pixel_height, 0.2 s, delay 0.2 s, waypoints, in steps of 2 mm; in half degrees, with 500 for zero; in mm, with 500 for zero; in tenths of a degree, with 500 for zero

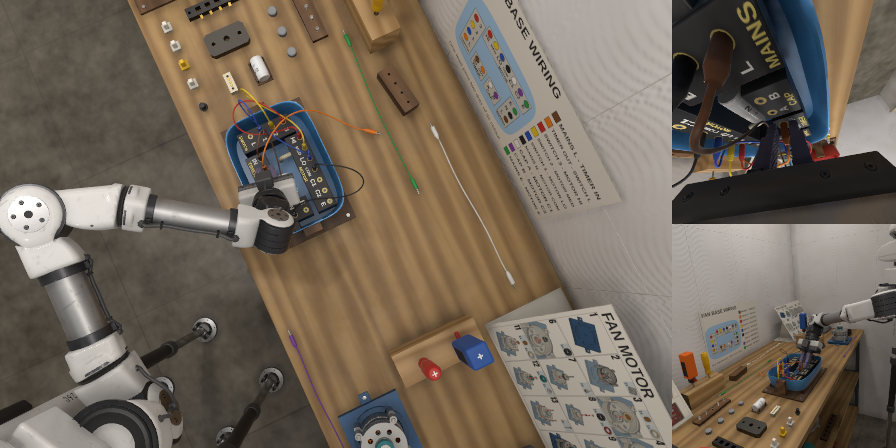R -145 1008 201, -18 77 62, -97 -2 -26, 16. Base. Camera 1943, 0 100 9, 100 0 0

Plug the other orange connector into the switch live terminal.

R272169509475484490510 B500500500
